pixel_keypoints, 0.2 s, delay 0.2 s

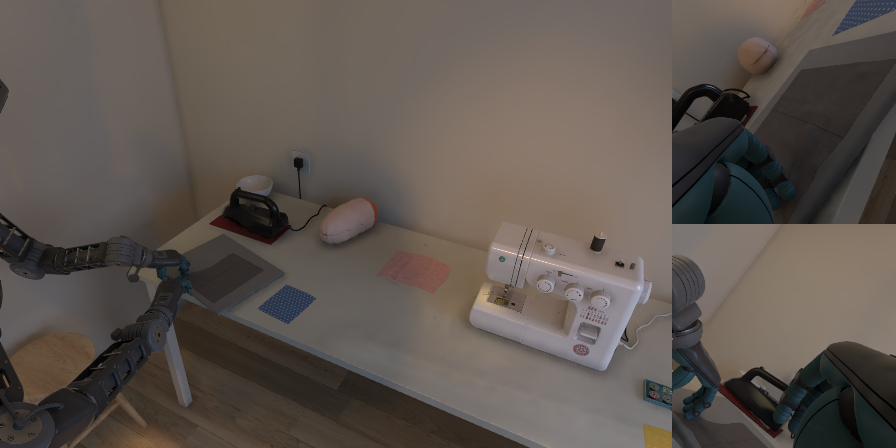R -420 198 1258, 5 25 97, 6 -97 25, 28, tips 15 26 124, 21 68 125, 4 68 125, -13 68 122. L -510 173 1520, 4 66 75, -85 42 -33, 28, tips 15 -26 124, 21 -68 125, 4 -68 125, -12 -68 121. Base. Camera 1735, 0 -84 -54

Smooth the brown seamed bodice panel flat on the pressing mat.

R323602501341625500343594501t500500500i500500500m500500500r500500500 L328543504334581505345573503t500500500i500501500r500500501 B500500500
